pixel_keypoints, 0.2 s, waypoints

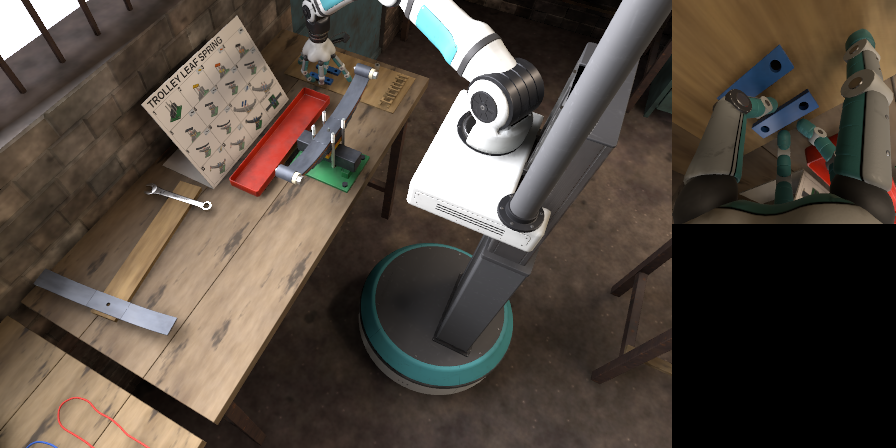R -54 -507 1560, 1 53 85, -47 75 -47, 35, tips 0 -26 146, 96 -31 142, 15 20 146, -15 21 146, -96 -31 142. Base. Camera 1923, 0 -53 -85

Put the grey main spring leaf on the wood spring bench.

R482231496488268498478285495t500497500i510497492m502503501r498503501l488496492 B500500500
